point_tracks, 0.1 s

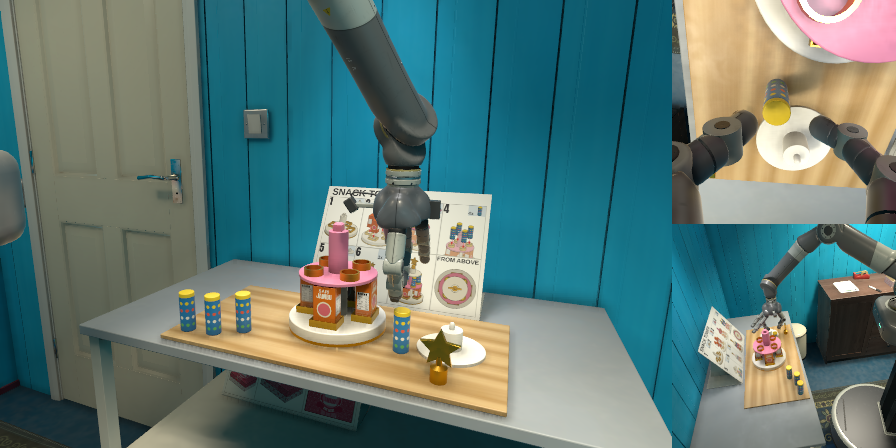R 114 104 779, 0 97 22, 31 -21 93, 42, tips 0 -34 176, 30 122 160, 0 31 178, -30 124 158. Camera 393, 1 -98 -19
0: (400.6, 215.5, 0.752)
1: (395.0, 286.8, 0.750)
2: (401.0, 275.2, 0.808)
3: (0.000, -0.034, 0.176)
4: (0.030, 0.122, 0.160)
5: (0.000, 0.031, 0.178)
6: (-0.030, 0.124, 0.158)

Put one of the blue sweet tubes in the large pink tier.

0: (404.3, 225.5, 0.749)
1: (398.6, 297.1, 0.747)
2: (404.6, 284.7, 0.805)
4: (0.030, 0.125, 0.157)
6: (-0.030, 0.124, 0.157)
